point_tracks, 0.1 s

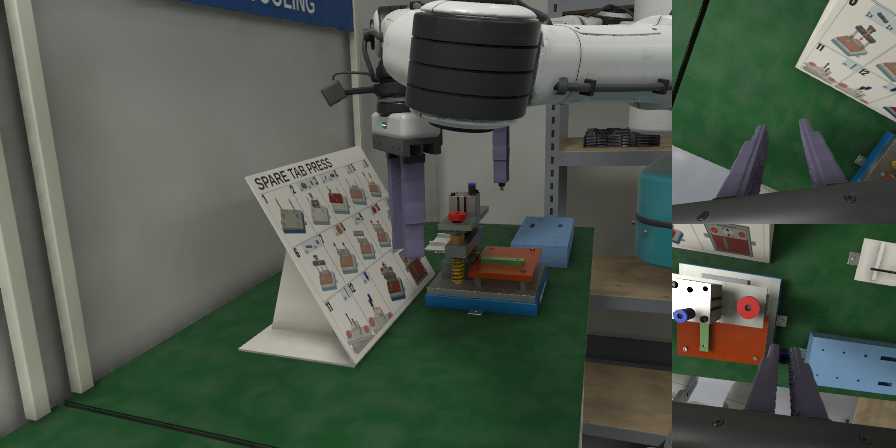R 318 -93 1131, 7 97 22, 40 -23 88, 13. L 92 25 753, 6 97 22, -20 -20 96, 39. Base. Camera 370, -6 -97 -22
0: (499.9, 111.3, 1.104)
1: (499.1, 176.0, 1.116)
2: (501.8, 173.3, 1.145)
10: (403.4, 148.6, 0.727)
11: (399.7, 237.4, 0.781)
12: (414.4, 248.0, 0.725)
base: (0.000, 0.000, 0.000)

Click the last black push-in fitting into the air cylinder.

0: (482.1, 99.8, 1.068)
1: (481.7, 166.3, 1.085)
2: (483.7, 164.8, 1.103)
10: (403.4, 148.4, 0.727)
11: (399.8, 237.2, 0.781)
12: (414.5, 247.8, 0.725)
